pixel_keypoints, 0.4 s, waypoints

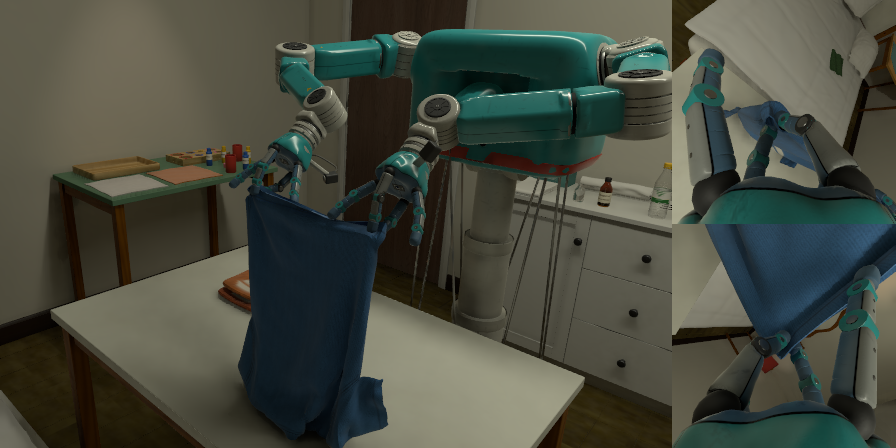R -135 -57 969, -54 77 -35, -38 -59 -71, 0, tips 0 0 124, 83 0 119, 0 11 127, -75 0 122. L 53 3 789, -53 77 -34, -40 -59 -71, 0, tips 0 -5 121, 76 0 122, 0 -12 127, -76 0 122. Base. Camera 655, 3 -94 -33

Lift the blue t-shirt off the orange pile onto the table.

R466382509433460512426448508t500521484i501500498m500464472r500500500 L578416511537499513542510513t500482485i500500499m500541467 B500500500
